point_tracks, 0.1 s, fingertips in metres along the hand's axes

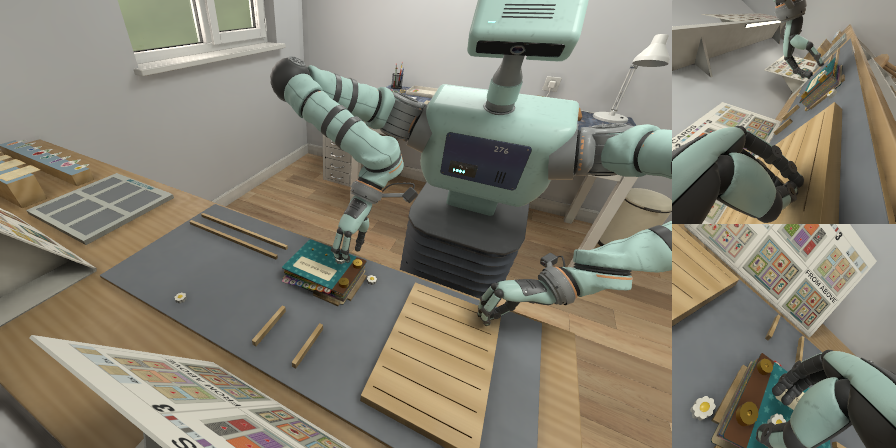R 33 59 688, -1 81 58, -68 42 -60, 29, tips 12 18 105, 20 60 105, 5 61 106. L 275 171 603, -42 76 49, 90 30 32, 0, tips 12 -37 100, 20 -40 103, 3 -36 103. Base. Camera 1345, 2 -81 -58
0: (353.1, 202.5, 0.617)
1: (357.9, 245.3, 0.702)
2: (342.6, 256.3, 0.673)
3 thumb: (0.012, 0.018, 0.105)
4 index: (0.020, 0.060, 0.105)
5 middle: (0.005, 0.061, 0.106)
10: (529.9, 270.9, 0.544)
11: (487.5, 316.6, 0.606)
12: (479.3, 314.4, 0.600)
13 thumb: (0.012, -0.037, 0.100)
14 index: (0.020, -0.040, 0.103)
15 middle: (0.003, -0.036, 0.103)
base: (0.000, 0.000, 0.000)

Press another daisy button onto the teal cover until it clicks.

0: (363.7, 204.8, 0.610)
1: (366.0, 246.9, 0.698)
2: (353.6, 259.9, 0.664)
3 thumb: (0.013, 0.018, 0.105)
10: (528.6, 273.0, 0.546)
11: (486.4, 318.2, 0.608)
12: (478.2, 316.0, 0.602)
13 thumb: (0.009, -0.033, 0.100)
14 index: (0.020, -0.038, 0.102)
15 middle: (0.001, -0.042, 0.107)
